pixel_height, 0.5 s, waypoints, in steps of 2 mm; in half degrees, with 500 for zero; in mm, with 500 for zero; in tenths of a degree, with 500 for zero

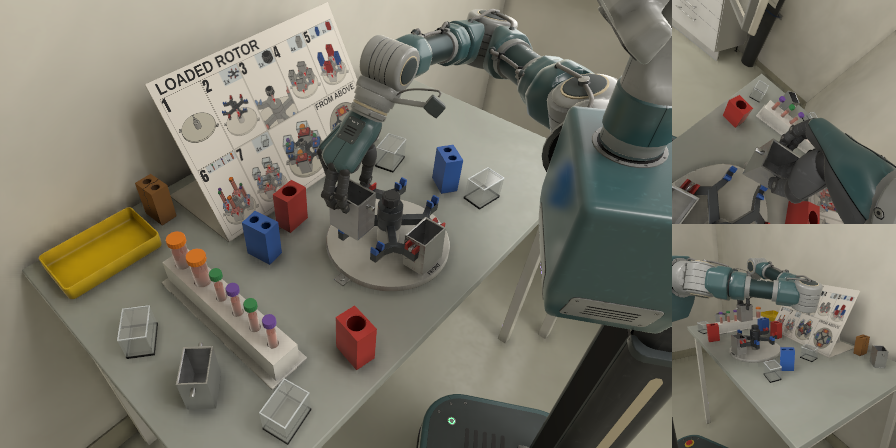R 19 603 668, 0 100 0, -67 0 -74, 40, tips 15 18 125, 24 73 125, 7 73 125, -10 42 56, -22 42 51. Base. Camera 1583, -1 71 71, 100 1 0

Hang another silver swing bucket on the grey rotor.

R361200478500503500485t502532491i498484496m499482494r500500500l500500500 B500500500
